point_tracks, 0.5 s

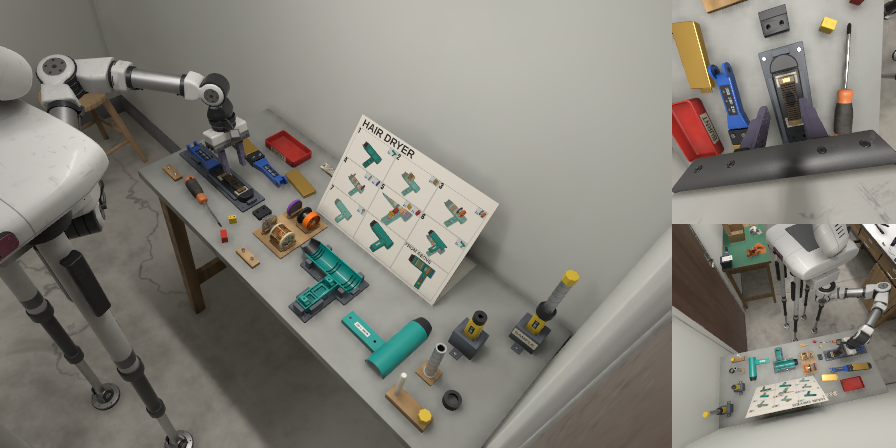R -282 -164 1359, 9 76 65, -72 50 -48, 41. Base. Camera 1021, 7 -66 -75
0: (223.4, 125.7, 1.282)
1: (242.5, 159.1, 1.374)
2: (224.3, 168.8, 1.345)
base: (0.000, 0.000, 0.000)

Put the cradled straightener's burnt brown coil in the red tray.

0: (220.0, 125.9, 1.281)
1: (238.8, 159.5, 1.374)
2: (220.6, 169.0, 1.343)
